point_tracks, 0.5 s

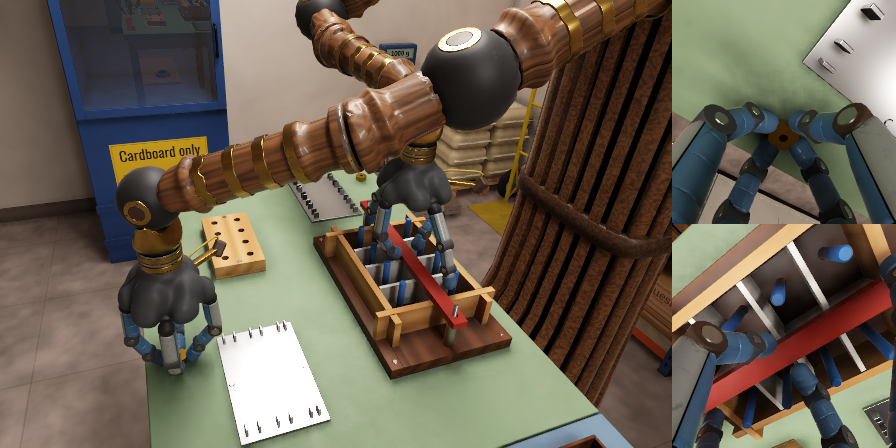R 131 42 918, -2 84 54, -85 27 -45, 26, tips 0 -23 177, 116 0 177, 0 22 176, -115 0 177. L -250 206 786, -4 85 53, 97 -8 21, 22, tips 0 20 179, 20 -1 179, -1 -22 179, -21 0 178. Base. Camera 1475, 5 -84 -53
0: (412.2, 188.4, 0.853)
1: (415.2, 241.9, 0.928)
2: (395.7, 249.0, 0.908)
3: (0.000, -0.023, 0.177)
4: (0.116, 0.000, 0.177)
5: (0.000, 0.022, 0.176)
6: (-0.115, 0.000, 0.177)
10: (166.7, 294.5, 0.723)
11: (190.7, 350.9, 0.791)
12: (163.4, 354.5, 0.782)
13: (0.000, 0.020, 0.179)
14: (0.020, -0.001, 0.179)
15: (-0.001, -0.022, 0.179)
16: (-0.021, 0.000, 0.178)
base: (0.000, 0.000, 0.000)

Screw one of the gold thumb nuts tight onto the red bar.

0: (415.1, 169.4, 0.835)
1: (419.8, 224.9, 0.912)
2: (395.8, 233.2, 0.887)
3: (0.000, -0.027, 0.179)
4: (0.141, 0.000, 0.162)
5: (0.000, 0.027, 0.178)
6: (-0.142, 0.000, 0.161)
10: (166.8, 294.1, 0.723)
11: (185.9, 351.2, 0.789)
12: (168.4, 353.4, 0.784)
13: (0.000, 0.005, 0.170)
14: (0.000, 0.001, 0.167)
15: (0.001, 0.000, 0.167)
16: (-0.002, -0.001, 0.167)
